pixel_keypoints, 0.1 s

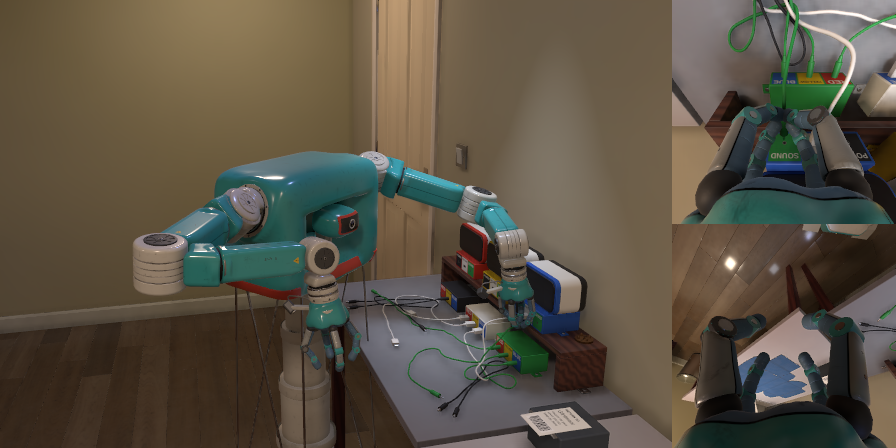R -3 267 1272, 15 97 19, 95 -20 23, 55, tips 0 -34 123, 34 0 123, 0 34 123, -34 0 123. L 458 249 1619, 16 94 30, -84 -3 54, 4, tips 0 6 120, 7 0 121, 0 -12 122, -12 0 122. Base. Camera 816, -1 -96 -27

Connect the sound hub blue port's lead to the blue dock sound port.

R488614500t500499500i500500500m500500500r500500500 L678580501678644500684646502t500479482i469500471m500536468r536500469 B500500500
